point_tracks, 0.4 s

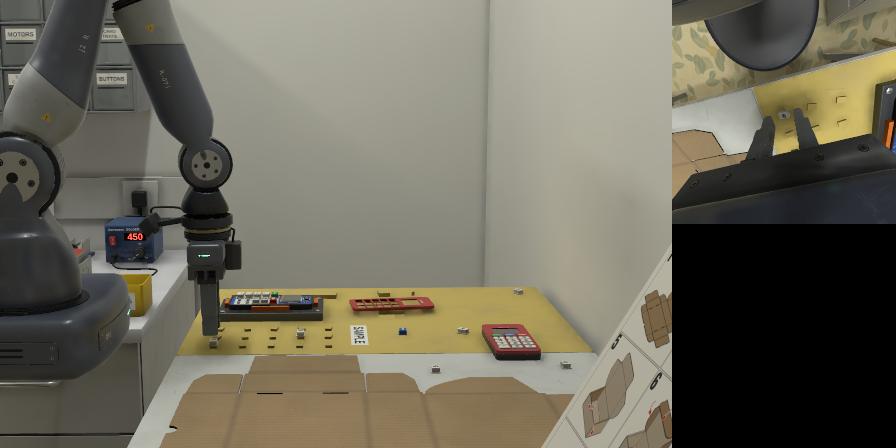R -173 137 1326, 2 99 17, -5 -17 99, 28. Base. Camera 393, -1 -99 -17
0: (206.9, 236.7, 1.306)
1: (208.8, 326.6, 1.302)
2: (211.7, 317.3, 1.350)
base: (0.000, 0.000, 0.000)

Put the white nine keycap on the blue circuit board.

0: (207.7, 248.9, 1.308)
1: (209.7, 337.9, 1.308)
2: (212.4, 329.5, 1.348)
